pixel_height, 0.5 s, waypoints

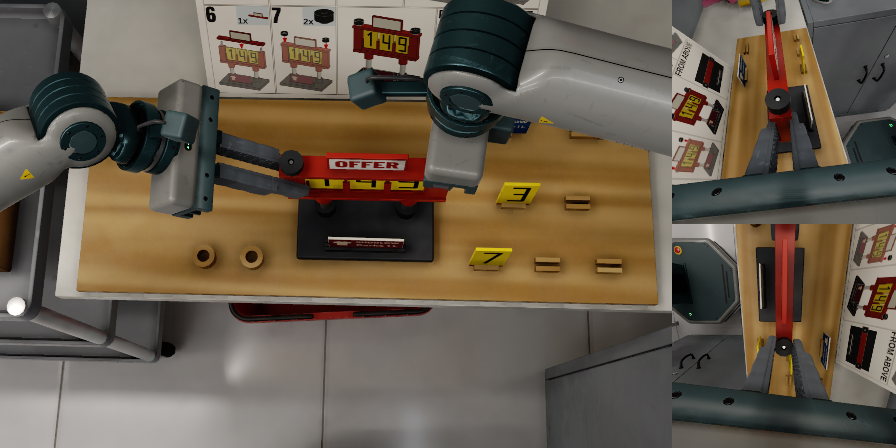R 91 832 270, 0 100 0, 17 0 99, 23. L -69 895 275, 74 67 -2, -2 0 -100, 15. Base. Camera 1040, -3 97 24, 100 3 0

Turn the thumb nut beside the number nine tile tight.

R444164208500639500477 L294178145500500500485 B500500500
